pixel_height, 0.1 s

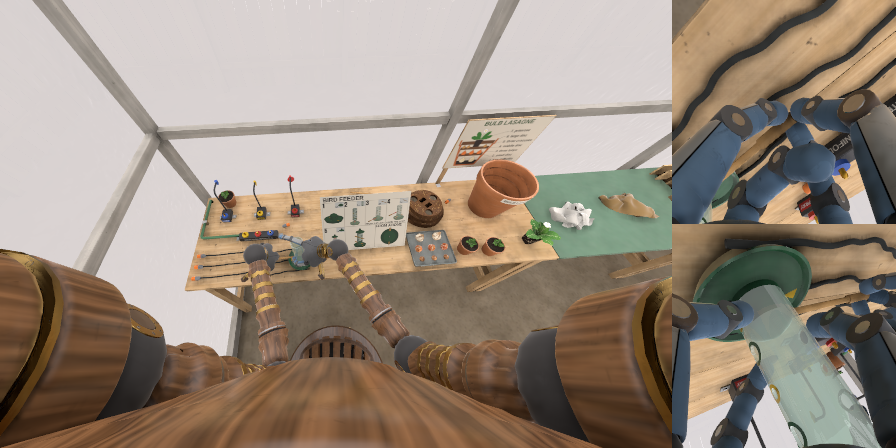R -168 982 442, -62 73 29, -66 -68 32, 152, tips 0 -50 179, 37 6 184, 0 121 173, -34 6 183. L -333 1016 418, -15 94 32, -98 -9 -19, 0, tips 0 22 179, 12 3 181, 0 26 114, -14 3 182. Base. Camera 1062, 0 85 52, 100 0 0

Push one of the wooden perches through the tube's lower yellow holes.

R300253067499500498485t500500499i484494495m500485507r515494495 L266259045500500499500t500500500i486497492m500500499r514496492 B500500500
